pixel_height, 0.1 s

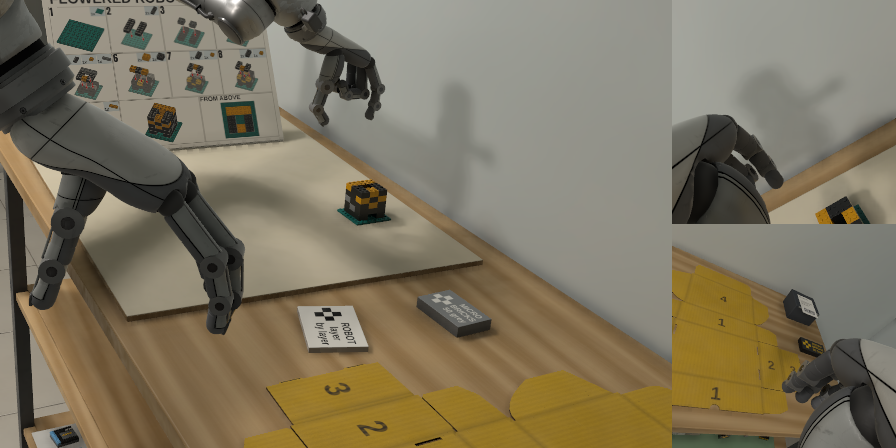R -117 318 599, 0 100 0, 100 0 -2, 104, tips 9 -10 133, 25 112 135, 7 113 135, -11 113 131. L 52 426 1437, 8 100 -5, -85 4 -52, 43, tips 12 -10 130, 16 -91 132, 7 -47 80, -11 -44 71. Base. Camera 598, 3 39 92, 100 -8 0

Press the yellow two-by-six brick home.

R132293280500500500500 L334090212500500501501t500500500i500501500m500500500r500500500 B500500500
